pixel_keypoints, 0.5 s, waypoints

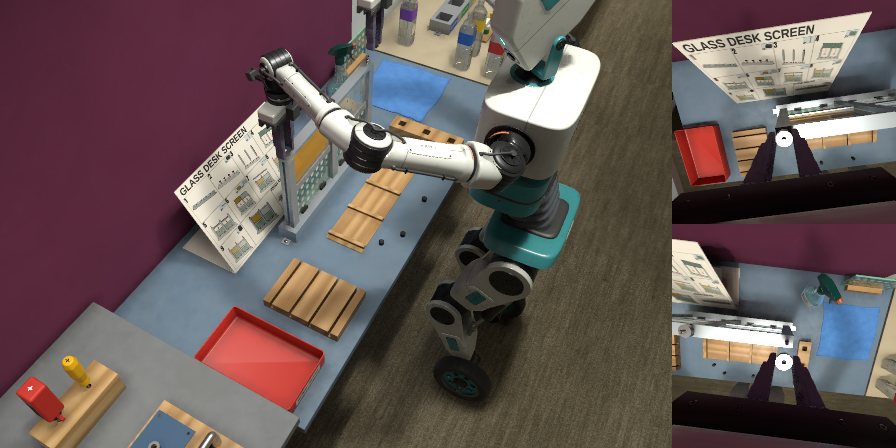R 110 -528 1722, 2 65 76, 52 -66 55, 29. L -130 -191 1521, 1 64 77, 49 -68 55, 29. Base. Camera 2108, -1 -64 -77

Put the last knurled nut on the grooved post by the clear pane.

R532183520529240524532235514 L445335502451385496447392507 B500500500
